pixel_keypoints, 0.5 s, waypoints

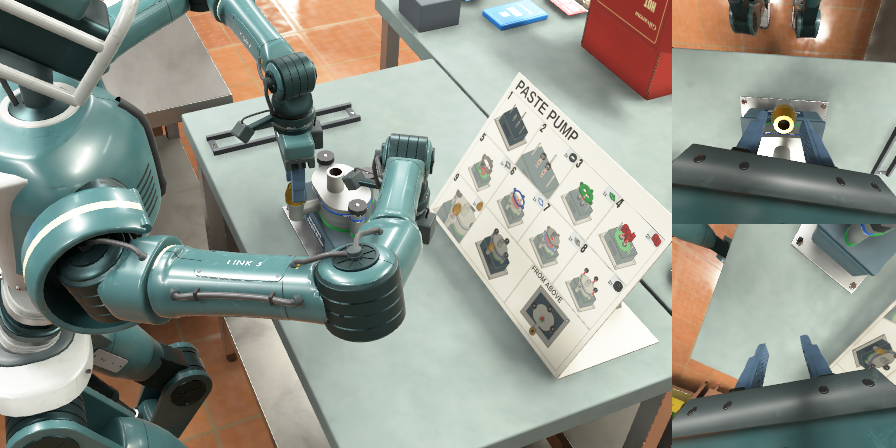R 94 67 1263, 0 74 67, 37 -62 69, 46. L -67 -65 1399, 0 74 67, -22 -65 73, 46. Base. Camera 1044, 0 -74 -68

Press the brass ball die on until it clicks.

R566475500 L456363508 B500500500
